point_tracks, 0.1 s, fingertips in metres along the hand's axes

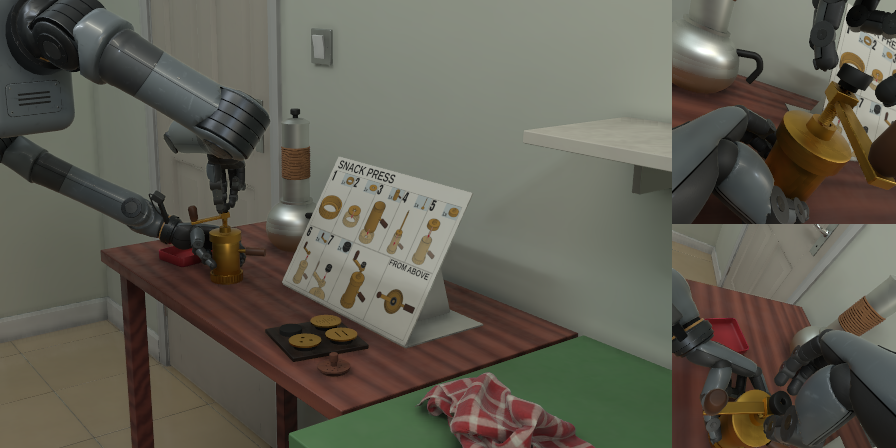R -236 -44 1848, 1 97 26, 17 -26 95, 33, tips 16 22 123, 26 71 124, 6 72 124, -13 41 66. L -236 77 1884, 54 64 -55, -79 16 -59, 49, tips 17 -13 123, 26 -79 125, 6 -80 125, -14 -43 57. Base. Camera 616, 0 -96 -27
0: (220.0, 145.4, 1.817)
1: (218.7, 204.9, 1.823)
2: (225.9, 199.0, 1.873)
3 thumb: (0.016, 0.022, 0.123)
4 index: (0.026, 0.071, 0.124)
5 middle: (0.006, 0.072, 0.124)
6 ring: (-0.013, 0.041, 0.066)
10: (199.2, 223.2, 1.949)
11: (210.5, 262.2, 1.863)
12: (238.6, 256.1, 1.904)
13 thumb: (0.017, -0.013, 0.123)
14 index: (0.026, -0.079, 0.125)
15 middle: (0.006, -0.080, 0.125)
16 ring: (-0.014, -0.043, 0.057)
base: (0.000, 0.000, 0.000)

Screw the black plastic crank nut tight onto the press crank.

0: (220.4, 145.1, 1.816)
1: (224.1, 204.6, 1.823)
2: (220.7, 198.7, 1.873)
6 ring: (-0.013, 0.041, 0.067)
10: (199.4, 223.3, 1.949)
11: (213.7, 261.5, 1.867)
12: (235.8, 256.8, 1.900)
13 thumb: (0.022, -0.056, 0.110)
14 index: (0.024, -0.057, 0.120)
15 middle: (0.006, -0.057, 0.118)
16 ring: (-0.013, -0.043, 0.057)
